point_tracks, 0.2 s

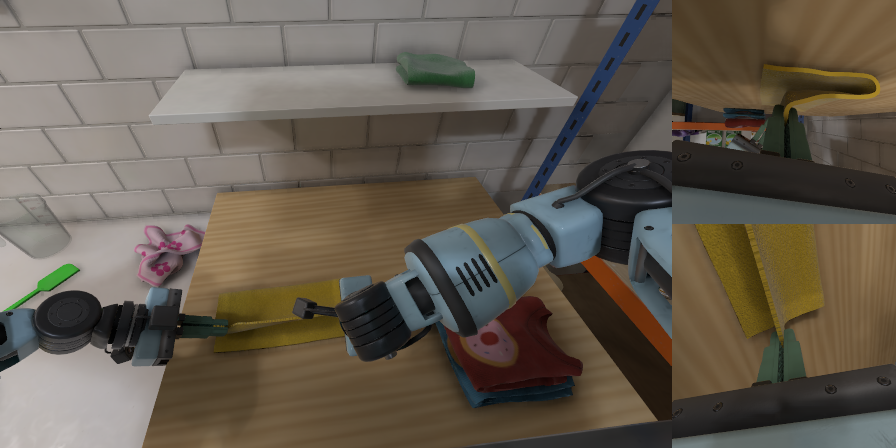R 28 161 549, -7 23 97, -11 -97 22, 3. L -209 186 528, 81 23 55, -16 -80 58, 3. Base. Head -6 45. Camera 1393, 0 -71 -70
0: (359.8, 313.7, 0.433)
1: (350.6, 315.6, 0.547)
2: (349.2, 303.2, 0.552)
10: (140.7, 324.0, 0.462)
11: (219.1, 320.6, 0.534)
12: (218.3, 333.3, 0.521)
base: (0.000, 0.000, 0.000)
head: (-0.101, 0.779)

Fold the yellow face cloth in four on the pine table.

0: (360.2, 326.4, 0.438)
1: (350.9, 322.0, 0.554)
2: (349.7, 311.1, 0.557)
10: (144.0, 332.2, 0.469)
11: (220.8, 327.5, 0.542)
12: (220.2, 338.8, 0.530)
